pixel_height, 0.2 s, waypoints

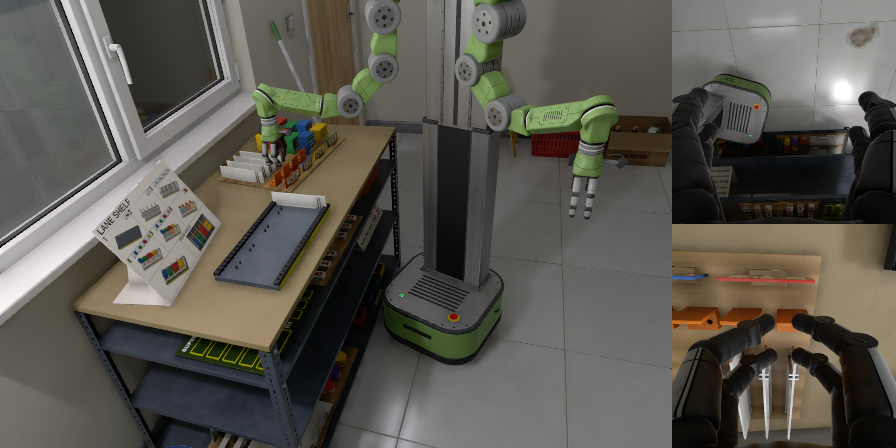R -318 846 1724, 0 100 -1, -39 -1 -92, 14, tips 18 -15 146, 18 15 147, -18 15 147, -18 -15 147. L 604 790 1184, 0 100 0, -39 0 -92, 126, tips 18 74 147, 18 -74 147, -18 -74 147, -18 74 147. Base. Camera 957, -6 56 83, 99 10 0

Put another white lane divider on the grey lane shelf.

R262146100502505501499t500501500i500499500m500500500r500500500 L580198167500501500500 B500500500
